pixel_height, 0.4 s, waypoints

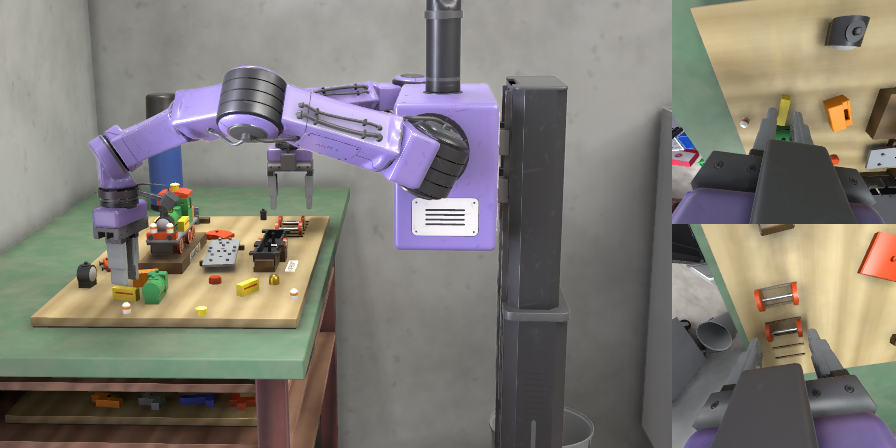R -105 447 2019, 0 100 0, -100 0 7, 66. L -367 464 1550, 0 100 0, 34 0 94, 23. Base. Camera 526, 0 24 97, 100 2 0

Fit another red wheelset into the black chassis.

R291220038501499500500 L124274063 B500500500
